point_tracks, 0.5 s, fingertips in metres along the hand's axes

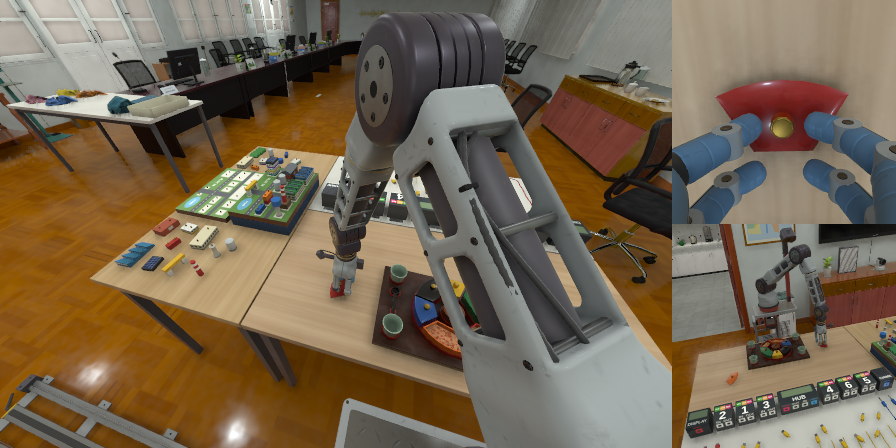R 29 197 736, 0 74 67, 26 -65 71, 27, tips 18 -22 147, 18 22 147, -18 21 147, -18 -21 146. Base. Head 15 42. Camera 674, 0 -74 -67
0: (344.8, 259.8, 0.656)
1: (342.1, 289.0, 0.719)
2: (345.5, 276.9, 0.753)
3 thumb: (0.018, -0.022, 0.147)
4 index: (0.018, 0.022, 0.147)
5 middle: (-0.018, 0.021, 0.147)
6 ring: (-0.018, -0.021, 0.146)
base: (0.000, 0.000, 0.000)
head: (0.264, 0.740)

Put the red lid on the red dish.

0: (344.8, 260.3, 0.655)
1: (342.7, 287.3, 0.725)
2: (345.0, 279.3, 0.747)
3 thumb: (0.018, -0.013, 0.147)
4 index: (0.018, 0.013, 0.147)
5 middle: (-0.018, 0.013, 0.147)
6 ring: (-0.018, -0.013, 0.147)
head: (0.265, 0.739)
